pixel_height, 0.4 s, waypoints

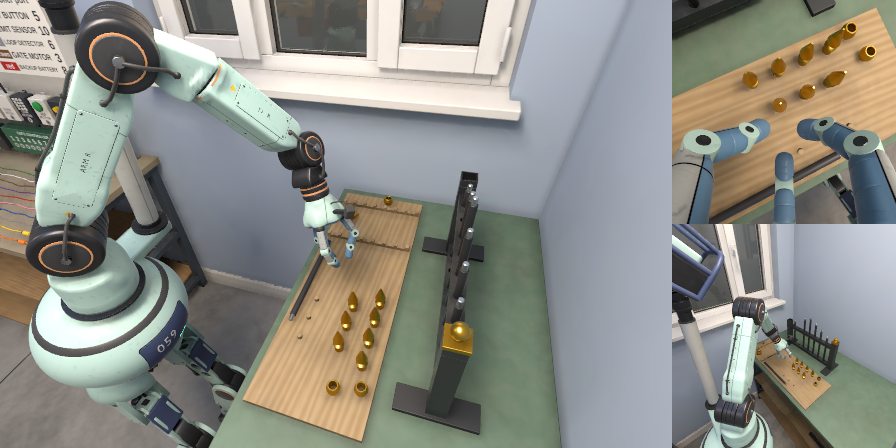R -26 616 575, 26 89 -36, -94 15 -31, 29, tips 0 -23 147, 19 11 147, -19 12 146. Base. Camera 787, -3 67 74, 100 5 0

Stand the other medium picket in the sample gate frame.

R299278112542551515499t500501499i499500500m500500500 B500500500
